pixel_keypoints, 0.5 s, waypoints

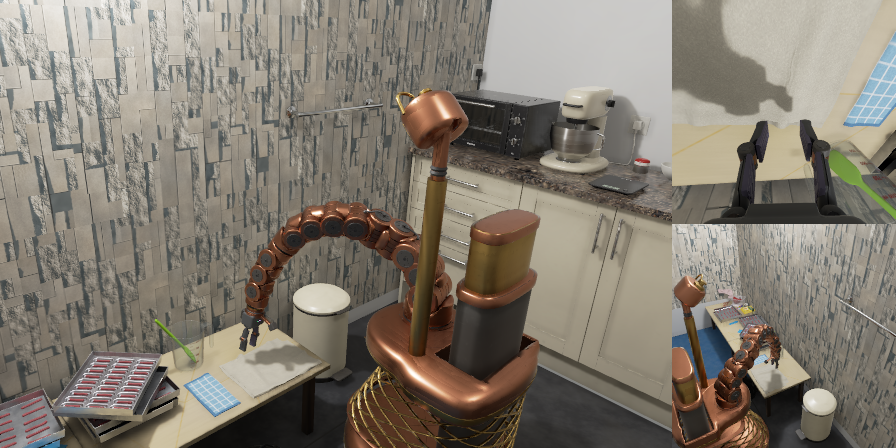R -317 434 1928, -22 93 30, -53 14 -83, 41. Camera 1196, 5 -93 -37

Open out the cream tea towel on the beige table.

R422648498420680507411693507
